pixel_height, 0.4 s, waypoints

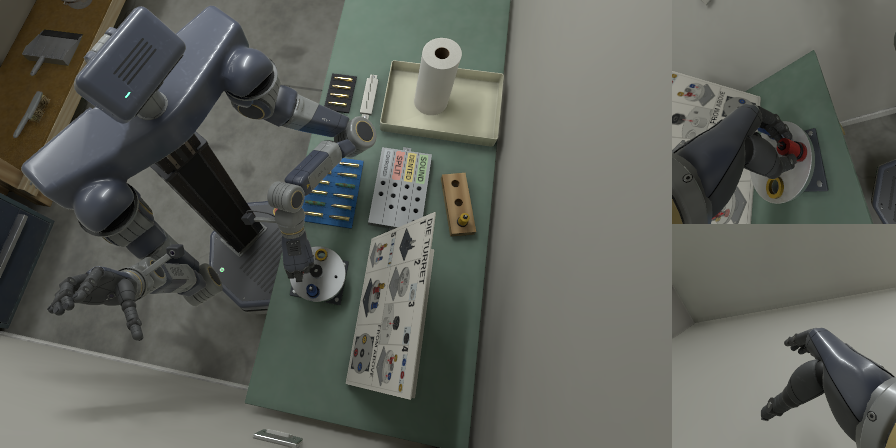R -386 655 91, 45 -50 -74, -40 -85 34, 96, tips 15 -12 123, 21 106 124, 4 106 125, -13 107 122, -28 104 102. L -180 1160 295, 0 100 -1, -11 1 99, 22, tips 15 -28 124, 24 -64 125, 6 -65 125, -10 -41 66, -21 -39 60. Base. Camera 1271, -6 94 34, 100 6 0

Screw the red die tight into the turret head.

R108315617t500500500r500500500 L296265110501582499482t502478493i498511496m500510496r500500495l501499495 B500500500
